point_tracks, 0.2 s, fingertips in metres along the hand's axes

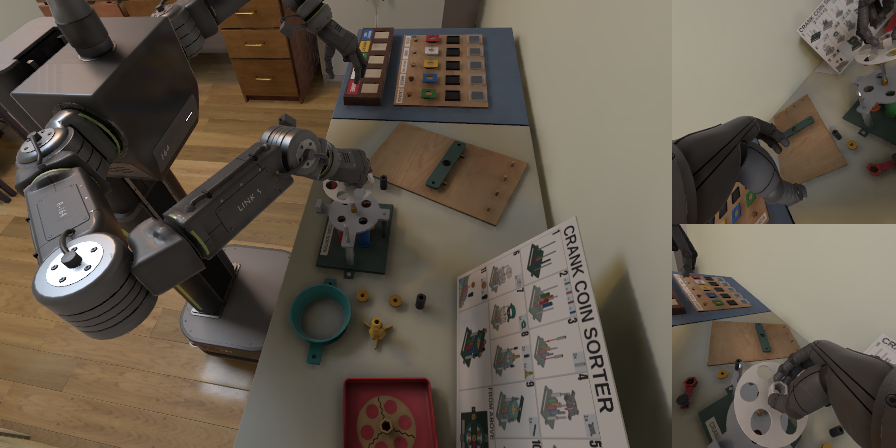R 25 -94 712, 1 29 96, 96 -25 7, 14, tips 13 25 104, 20 50 105, 6 52 105, -8 37 47, -18 35 43. L 20 -343 844, 10 59 80, -93 -23 28, 50, tips 12 -8 105, 20 -70 105, 5 -70 105, -8 -34 55, -18 -33 50. Base. Camera 1556, -10 -59 -80
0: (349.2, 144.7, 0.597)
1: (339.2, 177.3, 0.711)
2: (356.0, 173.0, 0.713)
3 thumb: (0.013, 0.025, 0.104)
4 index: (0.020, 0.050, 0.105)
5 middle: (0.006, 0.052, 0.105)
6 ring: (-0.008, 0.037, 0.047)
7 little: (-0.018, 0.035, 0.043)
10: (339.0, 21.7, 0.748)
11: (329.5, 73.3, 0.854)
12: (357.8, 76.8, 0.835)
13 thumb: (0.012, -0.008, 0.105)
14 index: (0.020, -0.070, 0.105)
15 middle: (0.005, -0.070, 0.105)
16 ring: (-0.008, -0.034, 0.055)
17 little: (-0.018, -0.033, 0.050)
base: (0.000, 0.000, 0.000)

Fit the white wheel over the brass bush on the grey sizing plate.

0: (350.4, 145.7, 0.608)
1: (343.8, 176.6, 0.722)
2: (353.5, 174.0, 0.723)
3 thumb: (0.013, 0.040, 0.099)
4 index: (0.018, 0.044, 0.102)
5 middle: (0.005, 0.044, 0.102)
10: (338.9, 21.7, 0.748)
11: (329.4, 73.4, 0.854)
12: (357.8, 76.9, 0.834)
14 index: (0.020, -0.071, 0.105)
